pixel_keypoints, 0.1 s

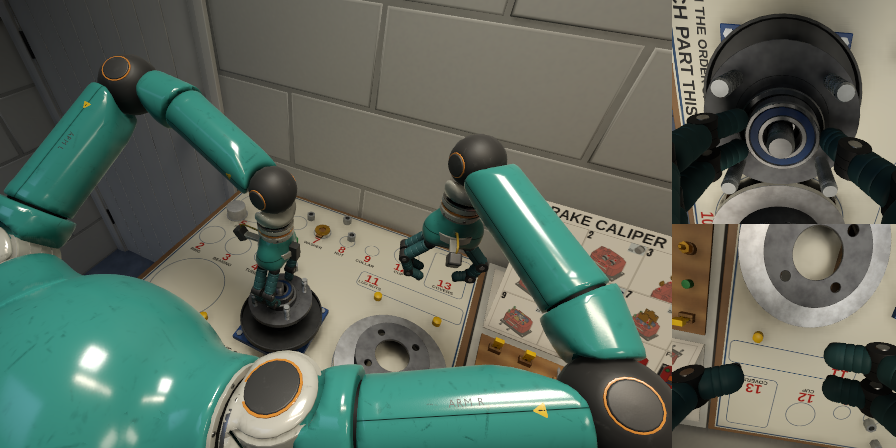R 175 92 645, -5 75 66, -98 -16 10, 47, tips 0 -33 129, 12 31 130, -12 31 130. L -108 121 717, -6 74 67, 42 -59 69, 48, tips 0 33 146, 12 -32 146, -12 -32 146. Base. Camera 710, 5 -74 -67

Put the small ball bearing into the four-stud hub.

R616501500620582499577572500t500500500i500500500m500499500 L440519487450572480437599498t500483494i500513497m500513497 B500500500
